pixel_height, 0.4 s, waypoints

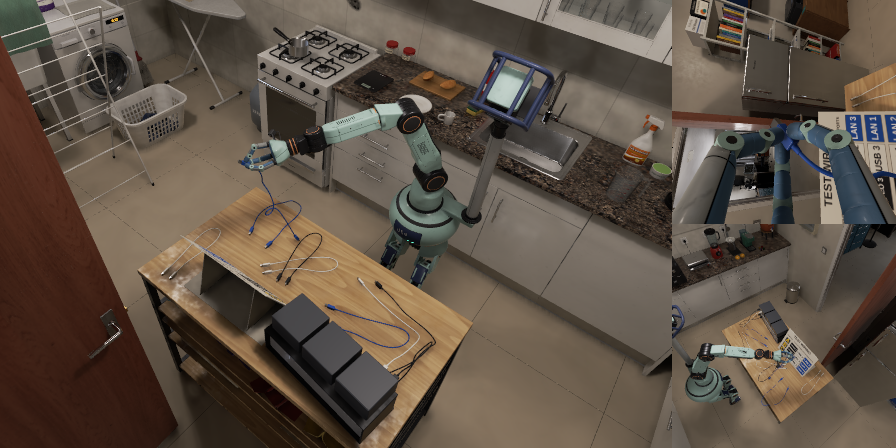R -243 1077 1312, -93 25 -28, 31 92 -22, 8, tips 0 -8 143, 13 5 145, -12 5 145. Base. Camera 1574, 4 72 69, 100 -6 0

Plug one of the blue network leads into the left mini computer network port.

R251140588499475518492t500501500i482496491m518498491
